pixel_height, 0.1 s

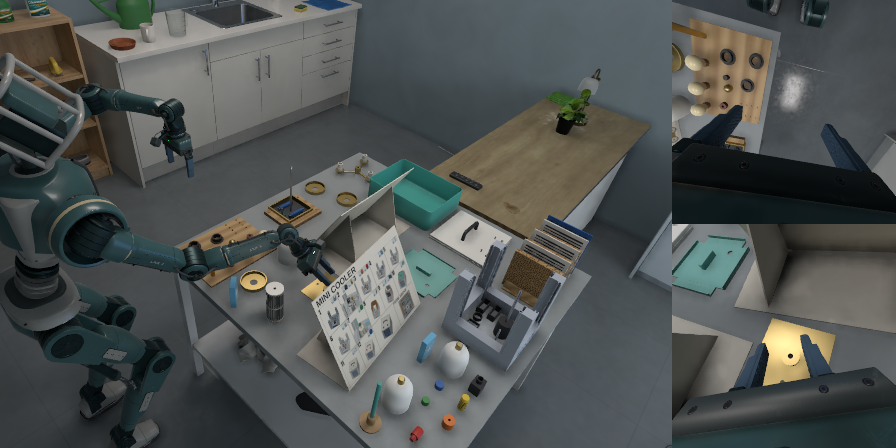R 62 1121 1091, 68 72 -14, -20 0 -98, 46. L -467 909 1372, 0 100 0, -73 0 68, 110. Base. Camera 1193, 5 63 77, 100 -8 0

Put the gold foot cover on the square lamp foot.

R328276072500488500500 L180165284 B500500500
